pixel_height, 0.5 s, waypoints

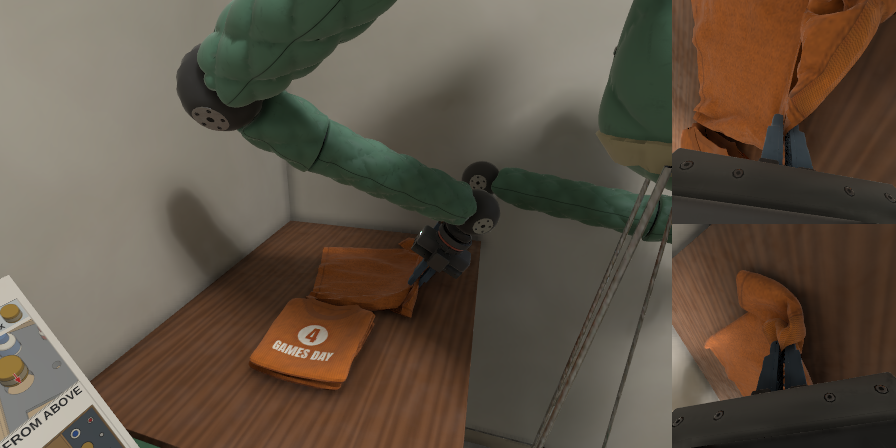R 232 451 959, -49 85 18, 80 52 -30, 4. L 159 453 767, -46 85 25, 81 52 -26, 5. Base. Camera 501, -1 38 93, 100 4 0

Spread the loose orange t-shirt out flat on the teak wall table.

R434245041499500497498 L421284039499500498495 B500500500
